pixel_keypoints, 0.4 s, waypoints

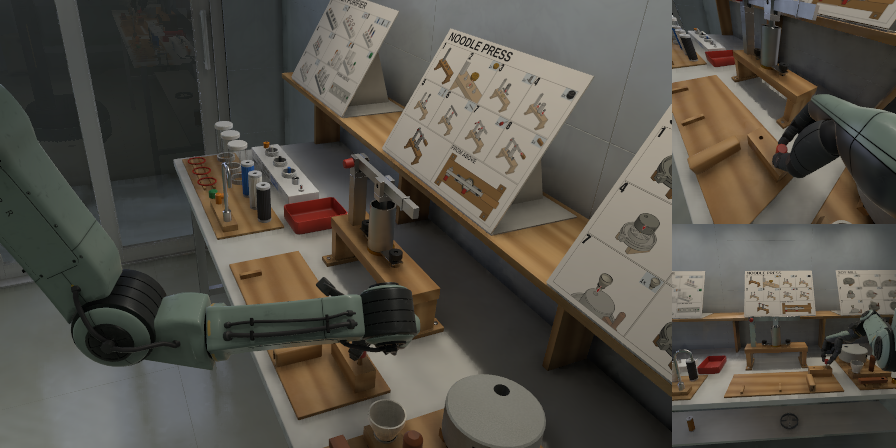R 46 212 986, -36 66 66, 61 -37 70, 4, tips 19 39 148, 21 72 150, 8 53 81, -13 49 71. Camera 746, 2 -87 -49

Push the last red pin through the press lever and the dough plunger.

R543573490520645494526636490t503520494i503481493m500500496r500501496
